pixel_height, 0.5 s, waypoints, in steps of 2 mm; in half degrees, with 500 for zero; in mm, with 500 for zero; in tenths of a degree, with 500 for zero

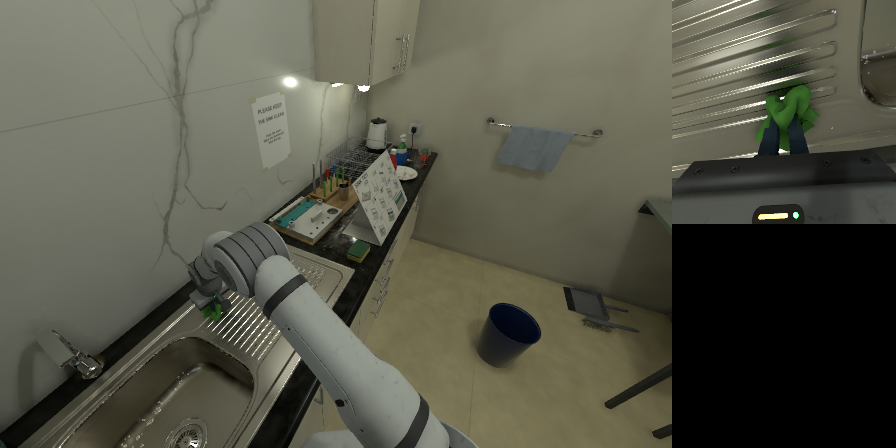R -405 737 522, -22 96 17, -61 1 -80, 11. Base. Camera 1634, 0 61 80, 100 0 0

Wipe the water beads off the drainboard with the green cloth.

R194322450500500500495 B500500500
